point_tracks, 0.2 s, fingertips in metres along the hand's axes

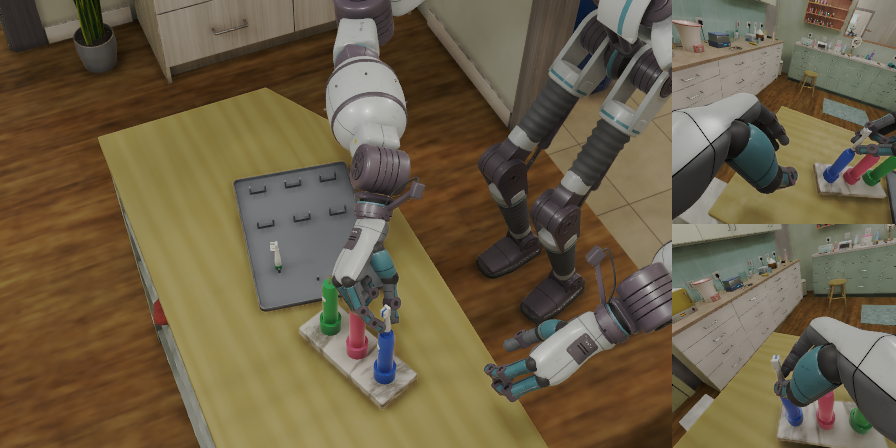R 81 159 1603, 41 88 22, -81 47 -36, 0, tips 23 46 153, 24 72 154, 9 56 78. L 270 215 1515, -56 20 80, 53 -66 54, 39, tips 22 -28 153, 29 -87 155, 6 -88 155. Camera 1537, -1 -64 -77
0: (354.3, 254.8, 1.576)
1: (387.9, 314.1, 1.607)
2: (378.6, 320.1, 1.599)
3 thumb: (0.023, 0.046, 0.153)
4 index: (0.024, 0.072, 0.154)
5 middle: (0.009, 0.056, 0.078)
10: (561.1, 350.6, 1.419)
11: (512.4, 344.4, 1.531)
12: (496.4, 371.5, 1.499)
13 thumb: (0.022, -0.028, 0.153)
14 index: (0.029, -0.087, 0.155)
15 middle: (0.006, -0.088, 0.155)

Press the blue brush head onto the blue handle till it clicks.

0: (354.4, 255.1, 1.577)
1: (387.9, 314.4, 1.607)
2: (378.6, 320.4, 1.600)
3 thumb: (0.024, 0.045, 0.153)
4 index: (0.025, 0.074, 0.154)
10: (561.3, 350.4, 1.419)
11: (512.6, 344.2, 1.531)
12: (496.6, 371.5, 1.499)
15 middle: (0.006, -0.087, 0.155)
